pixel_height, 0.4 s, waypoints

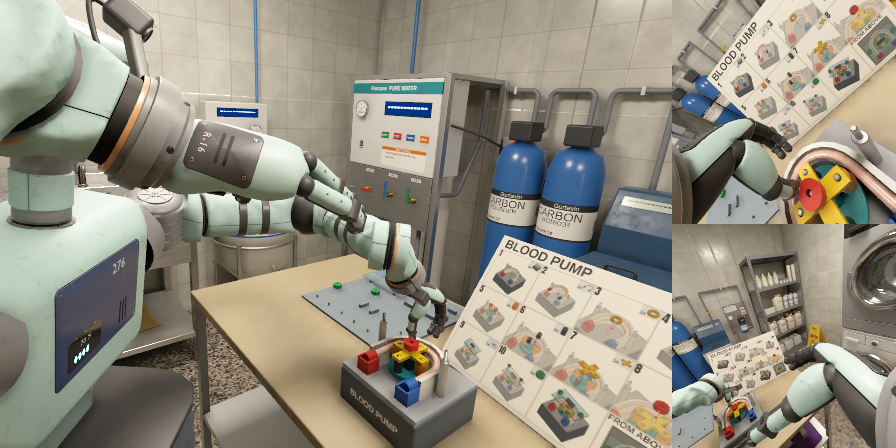R -28 78 320, 22 56 80, 96 4 -29, 81, tips 13 -10 103, 18 89 104, 3 90 105. L 177 380 628, -1 100 0, -82 -1 -57, 34, tips 6 -15 104, 20 -62 105, 6 -61 105. Base. Camera 516, 1 28 96, 100 -5 0

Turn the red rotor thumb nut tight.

R297205437500500500500 L421343135500500500495t508496500 B500500500
